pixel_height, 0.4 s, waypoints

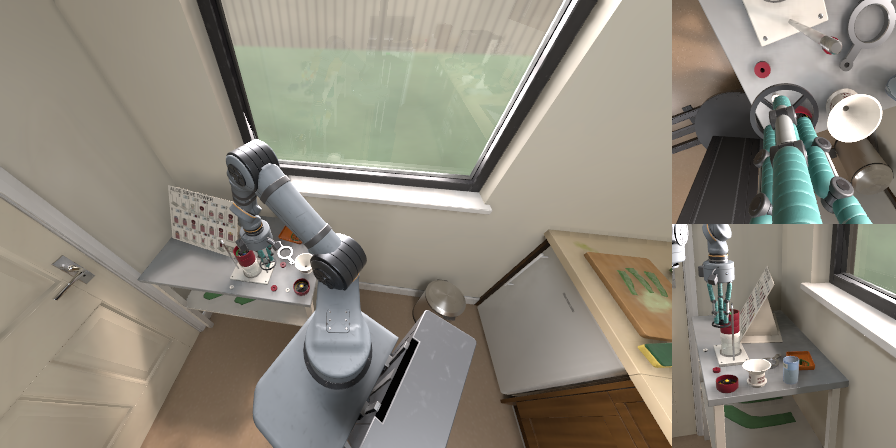R -281 781 497, -1 100 0, -24 0 97, 20. Base. Camera 989, 0 75 67, 100 0 0

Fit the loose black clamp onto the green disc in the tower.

R242246288499522499492 B500500500
